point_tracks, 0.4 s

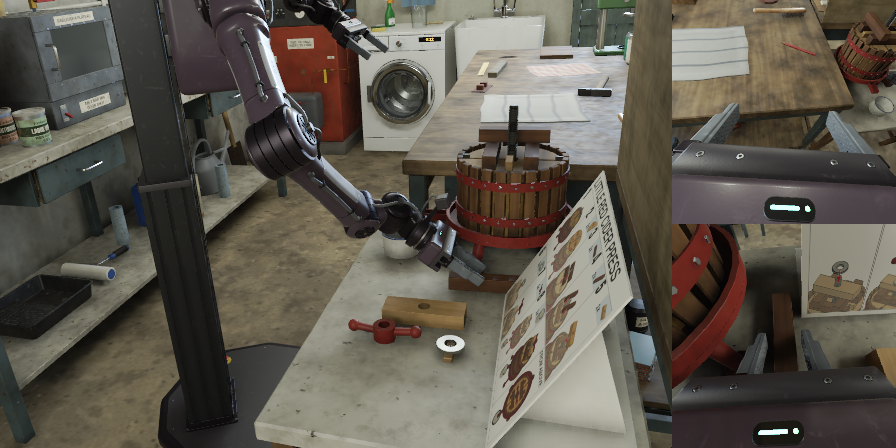R 282 96 1198, 82 57 1, -27 41 -87, 42. L 112 -492 1718, 76 63 -15, -47 39 -79, 110. Base. Camera 624, -7 -91 -40
0: (427.0, 237.2, 1.197)
1: (477.6, 264.2, 1.225)
2: (475.6, 279.2, 1.171)
10: (342.2, 25.8, 1.735)
11: (364.5, 54.1, 1.666)
12: (383.6, 46.8, 1.769)
base: (0.000, 0.000, 0.000)

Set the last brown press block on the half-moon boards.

0: (431.2, 245.9, 1.201)
1: (481.1, 275.7, 1.218)
2: (480.1, 284.3, 1.187)
10: (342.1, 25.8, 1.735)
11: (364.4, 54.1, 1.666)
12: (383.5, 46.8, 1.769)
